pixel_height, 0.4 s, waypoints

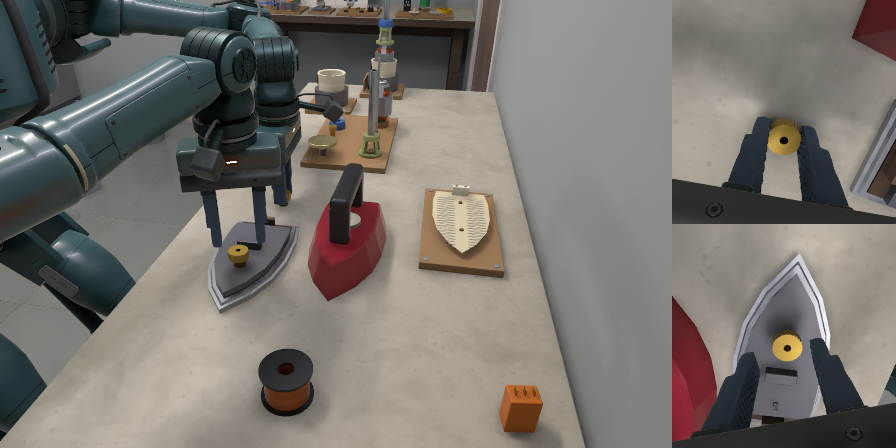R -120 333 531, 0 100 1, -98 0 -19, 42. L -85 378 730, 2 100 0, -15 0 -99, 23. Base. Camera 401, 0 51 86, 100 0 0

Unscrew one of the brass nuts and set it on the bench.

R236242053 L282192022500500500513
